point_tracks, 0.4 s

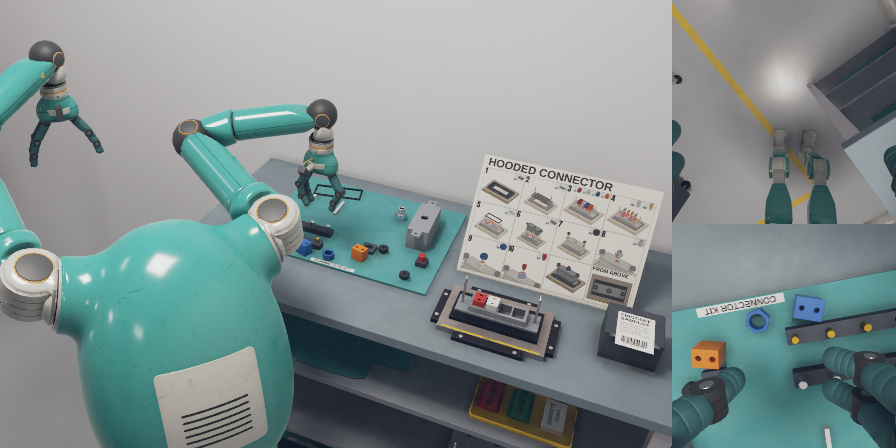R -39 -55 1672, -3 83 55, -86 -31 42, 50, tips 0 -34 145, 12 33 147, -12 33 147. L -640 -168 1599, -4 84 55, 89 -22 40, 126, tips 0 75 145, 12 -74 147, -12 -74 147. Base. Camera 1031, 4 -84 -55
0: (320.1, 158.1, 1.606)
1: (331.3, 205.1, 1.657)
2: (307.5, 196.9, 1.686)
3: (0.000, -0.034, 0.145)
4: (0.012, 0.033, 0.147)
5: (-0.012, 0.033, 0.147)
10: (55.8, 105.0, 1.533)
11: (97.1, 146.6, 1.628)
12: (32.5, 157.7, 1.570)
13: (0.000, 0.075, 0.145)
14: (0.012, -0.074, 0.147)
15: (-0.012, -0.074, 0.147)
base: (0.000, 0.000, 0.000)

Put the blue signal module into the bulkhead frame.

0: (302.1, 179.0, 1.636)
1: (313.9, 224.1, 1.690)
2: (289.0, 217.0, 1.713)
10: (55.7, 104.9, 1.533)
11: (97.1, 146.5, 1.628)
12: (32.5, 157.7, 1.569)
